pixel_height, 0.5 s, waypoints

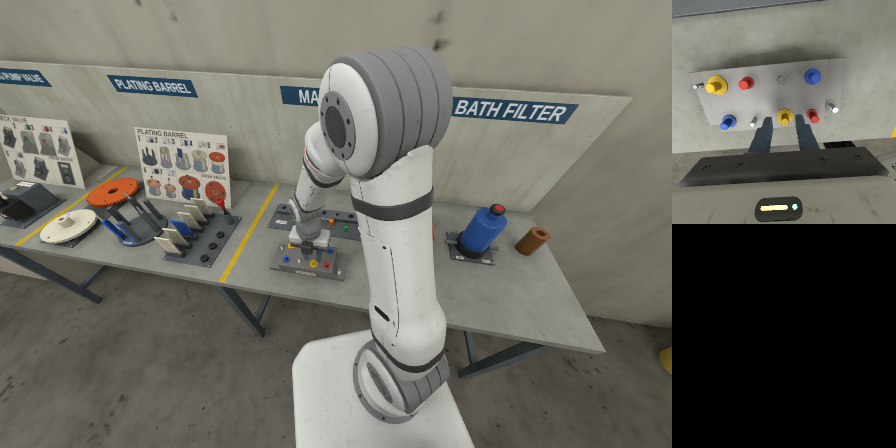R -75 610 404, 0 100 0, 98 0 -18, 32. Camera 694, 0 74 67, 100 0 0

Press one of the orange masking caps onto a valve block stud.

R307227120500500500500
